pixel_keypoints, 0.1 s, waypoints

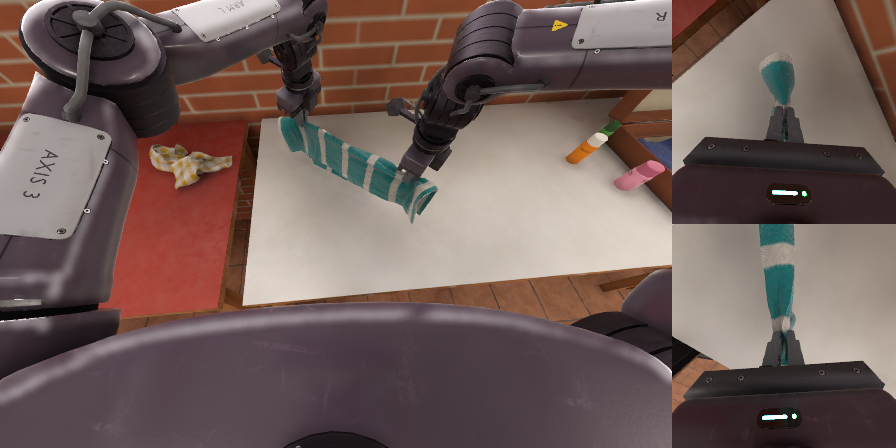R 173 -115 528, 0 32 95, 59 -76 26, 8. L -95 -289 625, -8 25 97, 60 -76 25, 4. Base. Camera 586, 0 -48 -88

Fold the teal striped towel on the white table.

R611361549586416542589407539 L471297503474345502471351505 B500500500
